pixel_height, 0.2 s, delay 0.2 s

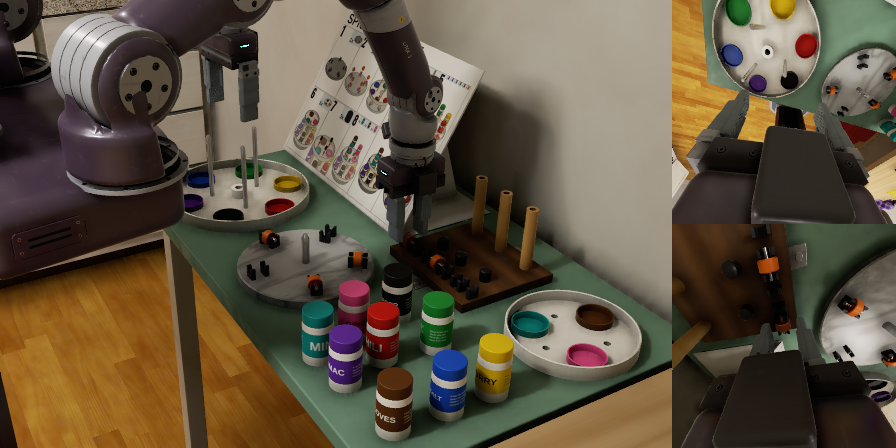R 115 653 1170, 0 100 1, -87 0 -49, 35. L -166 502 1312, 0 100 0, 61 0 -79, 94. Base. Camera 704, 0 48 88, 100 0 0

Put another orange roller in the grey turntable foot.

R407236034500500500500 L231103202 B500500500
